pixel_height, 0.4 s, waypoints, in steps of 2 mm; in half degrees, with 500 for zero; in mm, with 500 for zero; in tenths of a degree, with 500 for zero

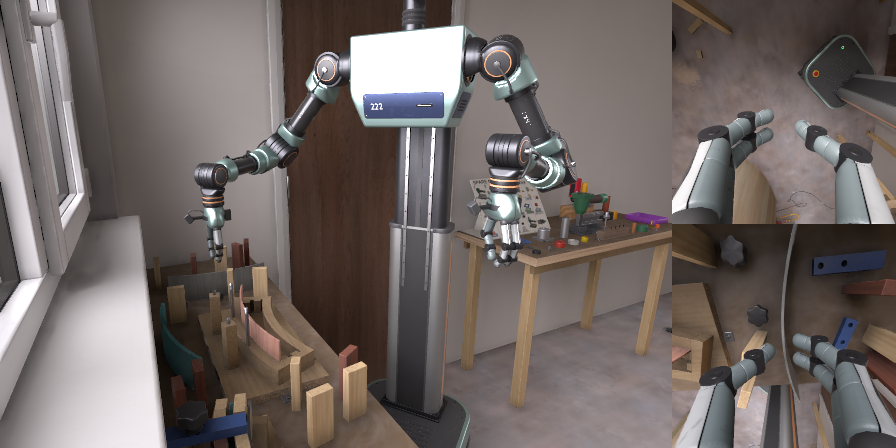R -350 389 1169, 0 100 0, -42 0 91, 19, tips 0 -18 146, 12 18 146, -12 17 147. L 357 303 883, 0 100 1, -23 -1 97, 23, tips 0 21 145, 12 -19 146, -12 -19 146. Base. Camera 1320, 0 25 97, 100 1 0

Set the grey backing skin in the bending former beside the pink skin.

R218265448500500500501t500500500i500500500m500500500 L496256509500500500501t500501500i500500500m500500500 B500500500
